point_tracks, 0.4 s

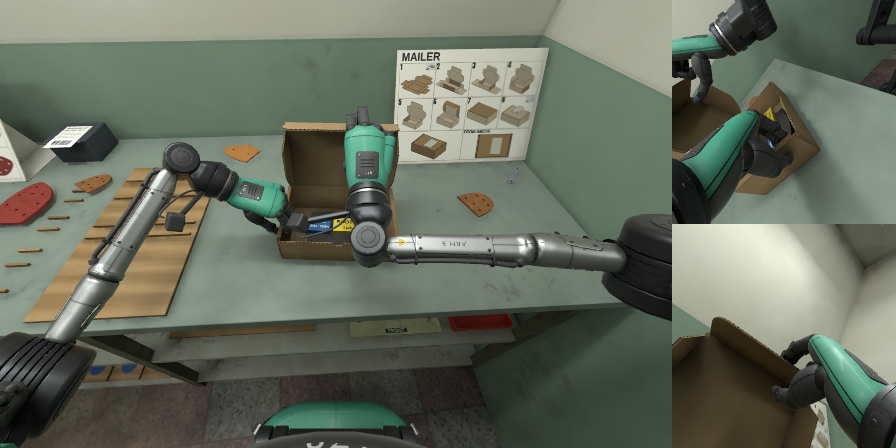R 36 -158 472, 3 -50 87, 0 -87 -50, 33, tips 14 24 125, 23 71 125, 7 72 126, -10 40 65, -22 39 59. L -117 14 549, 19 53 82, -98 1 22, 3, tips 16 -40 123, 23 -58 125, 6 -58 124, -10 -43 56, -22 -42 51. Base. Head 0 43. Camera 487, 0 -65 -76
0: (357.9, 154.9, 0.368)
1: (354.0, 151.9, 0.485)
2: (355.1, 122.6, 0.459)
3: (0.014, 0.024, 0.125)
4: (0.023, 0.071, 0.125)
5: (0.007, 0.072, 0.126)
6: (-0.010, 0.040, 0.065)
7: (-0.022, 0.039, 0.059)
10: (255.2, 194.7, 0.450)
11: (275.4, 229.7, 0.551)
12: (285.3, 229.6, 0.546)
13: (0.016, -0.040, 0.123)
14: (0.023, -0.058, 0.125)
15: (0.006, -0.058, 0.124)
16: (-0.010, -0.043, 0.056)
17: (-0.022, -0.042, 0.051)
base: (0.000, 0.000, 0.000)
head: (0.000, 0.758)

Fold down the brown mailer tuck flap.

0: (356.7, 166.3, 0.386)
1: (353.0, 167.7, 0.506)
2: (353.8, 142.1, 0.487)
3: (0.015, 0.024, 0.125)
4: (0.023, 0.064, 0.125)
5: (0.007, 0.070, 0.125)
10: (256.7, 197.5, 0.456)
11: (276.7, 231.9, 0.557)
12: (285.5, 231.9, 0.552)
13: (0.016, -0.073, 0.105)
14: (0.019, -0.035, 0.114)
15: (0.005, -0.039, 0.114)
17: (-0.021, -0.041, 0.051)
